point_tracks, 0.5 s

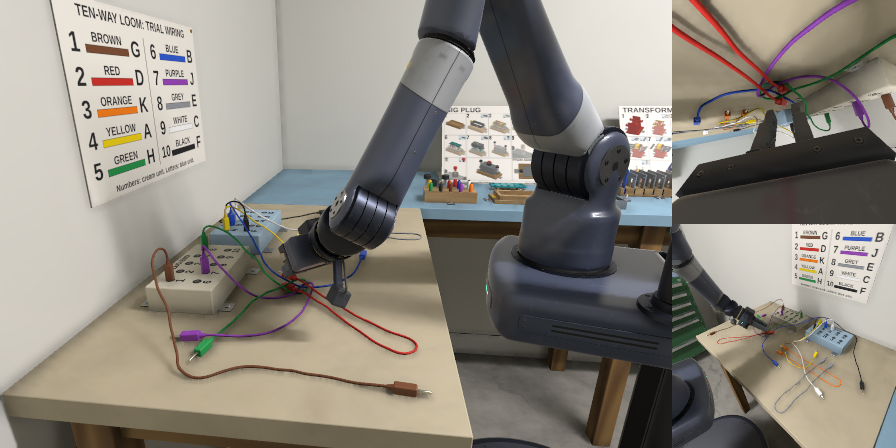R -67 74 715, -45 38 81, -82 19 -55, 24. Base. Camera 349, -1 -95 -32
0: (326.3, 242.5, 0.618)
1: (306.6, 263.2, 0.727)
2: (284.3, 269.6, 0.703)
base: (0.000, 0.000, 0.000)

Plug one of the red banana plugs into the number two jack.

0: (330.5, 243.8, 0.638)
1: (305.3, 265.3, 0.742)
2: (284.1, 270.4, 0.716)
